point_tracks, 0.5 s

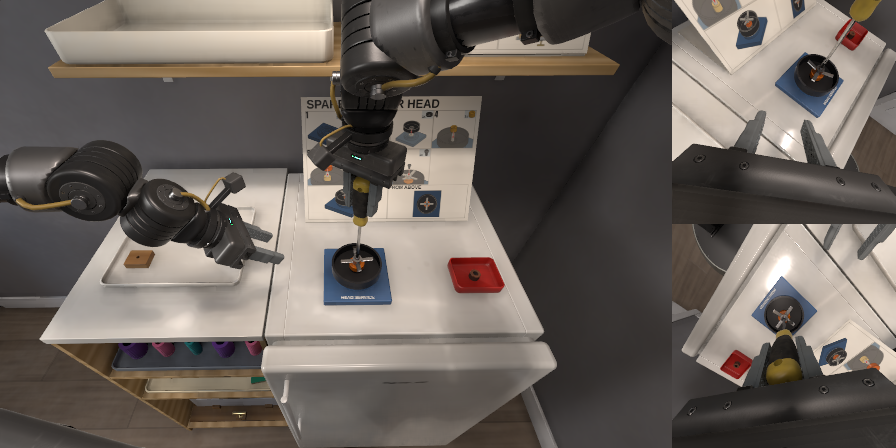R 43 -35 535, 0 69 72, -82 -41 40, 33. L -124 44 595, 59 28 76, 48 64 -61, 50. Base. Head 12 46. Camera 589, 0 -69 -72
0: (365.1, 140.4, 0.448)
1: (373.8, 208.6, 0.524)
2: (347.4, 196.5, 0.545)
10: (213.7, 229.1, 0.504)
11: (276.2, 259.0, 0.574)
12: (263.3, 233.9, 0.616)
base: (0.000, 0.000, 0.000)
head: (0.208, 0.811)

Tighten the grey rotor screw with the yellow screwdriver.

0: (365.4, 141.7, 0.450)
1: (359.3, 207.2, 0.530)
2: (360.8, 199.3, 0.543)
10: (214.0, 229.0, 0.505)
11: (276.4, 258.9, 0.574)
12: (263.5, 233.8, 0.617)
head: (0.206, 0.811)
